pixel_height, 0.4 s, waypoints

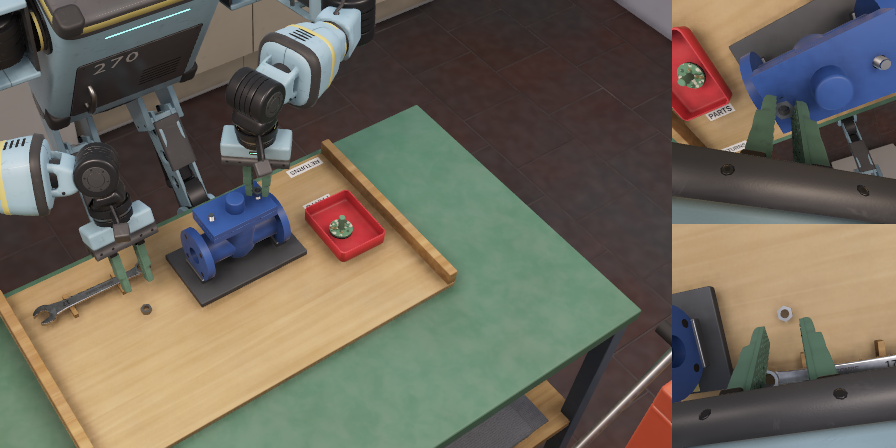R -266 1261 958, 24 92 -31, -80 0 -60, 30. L -70 1169 1091, 1 100 0, -100 0 5, 16. Base. Camera 1341, 4 75 66, 100 -5 0

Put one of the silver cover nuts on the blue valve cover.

L256187169500500500484
